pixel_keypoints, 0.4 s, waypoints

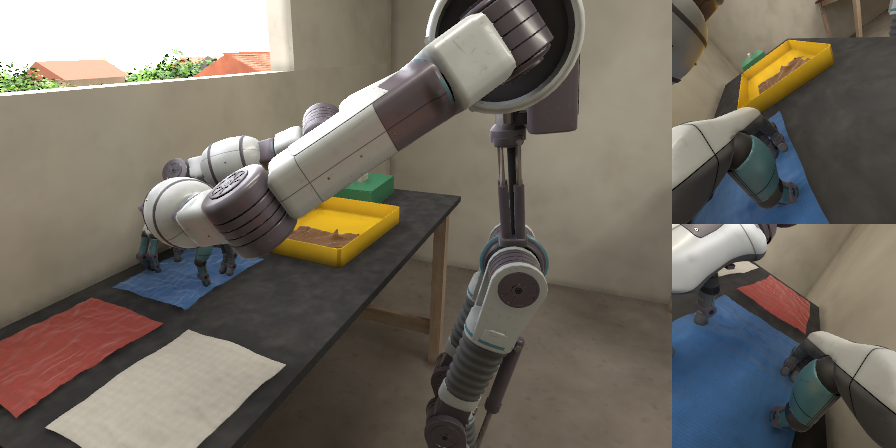R -485 107 1329, 3 94 35, -51 31 -80, 54, tips 21 21 154, 30 97 155, 6 95 155. L -318 135 1238, 3 94 34, -51 31 -80, 54, tips 22 -21 153, 30 -96 155, 6 -94 154. Base. Camera 565, -3 -94 -35

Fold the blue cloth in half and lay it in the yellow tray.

R324497502339551496324561508t500506500i500499500m500492500 L375513501372583504389569497t500495500i500504500m500508500 B500500500
